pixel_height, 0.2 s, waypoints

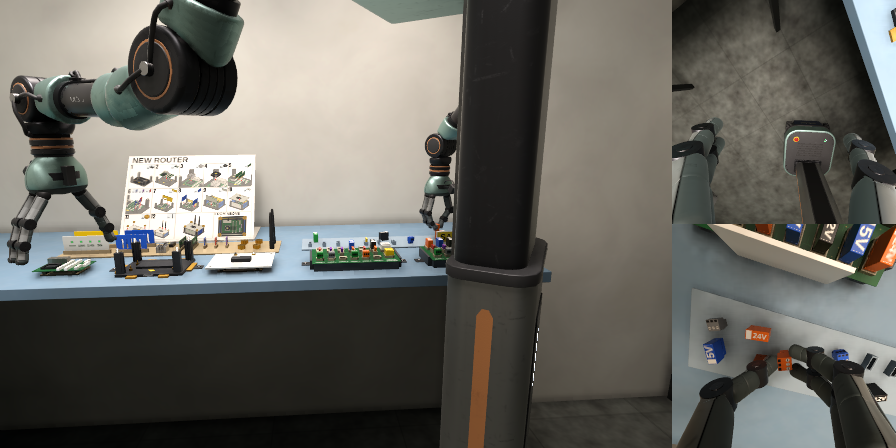R 303 272 1226, -1 100 2, -92 0 -39, 10, tips 0 -14 145, 12 13 147, -12 13 146. L -458 178 678, 0 100 0, 49 0 87, 126, tips 0 75 145, 12 -74 147, -12 -74 147. Base. Camera 334, 0 21 98, 100 1 0

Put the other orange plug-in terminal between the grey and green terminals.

R429219079500520500490t500504499i500497499m500497499 L067243155500500500500 B500500500
